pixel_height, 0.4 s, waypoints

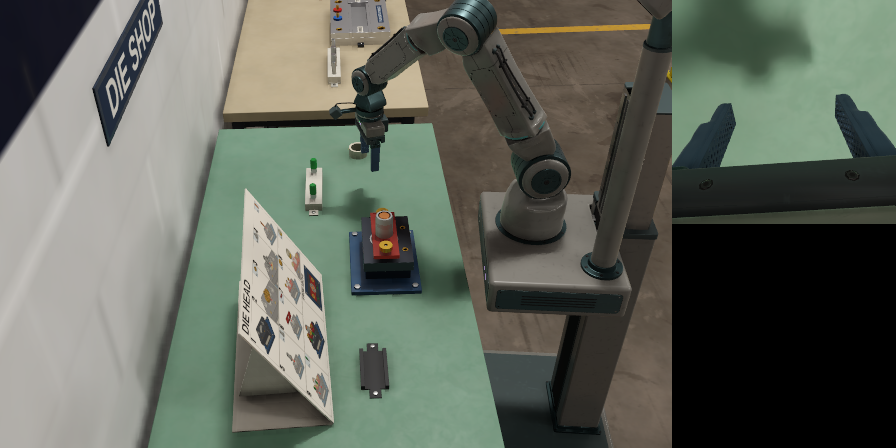R 58 1037 1605, 0 100 0, -25 0 97, 80. Base. Camera 1155, -2 62 79, 100 3 0

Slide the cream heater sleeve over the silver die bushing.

R361138083501538500500
